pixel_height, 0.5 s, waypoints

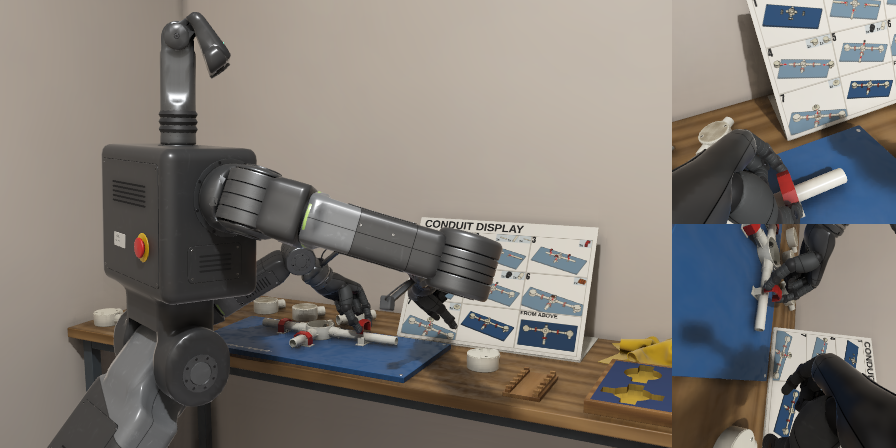R 213 437 1589, 58 77 27, -40 -3 92, 32, tips 15 15 124, 15 79 125, 6 44 74, -10 41 66, -21 39 60. L 54 485 1733, 40 89 -23, -49 0 -87, 20, tips 15 -23 124, 14 -71 125, 6 -45 63, -10 -42 56, -22 -41 51. Base. Camera 540, 0 15 99, 100 1 0

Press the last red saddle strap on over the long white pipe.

R442318103500500500501t500501500i500500500m500500500r500500500l500500500 L362331038499501499485t502480495i503520495m500500500r500500500l501501500 B500500500
